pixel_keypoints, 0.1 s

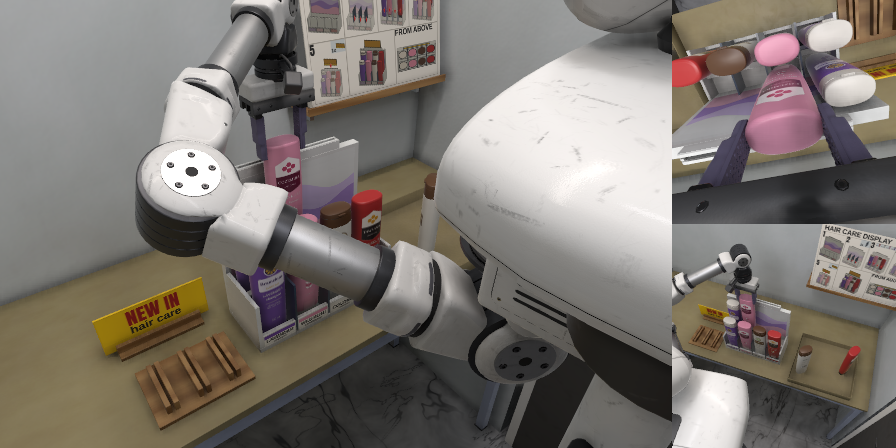R -91 -130 800, 0 82 57, -81 34 -48, 62. Base. Camera 701, 0 -82 -57

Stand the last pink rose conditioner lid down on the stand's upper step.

R440280504463376502425394506 B500500500
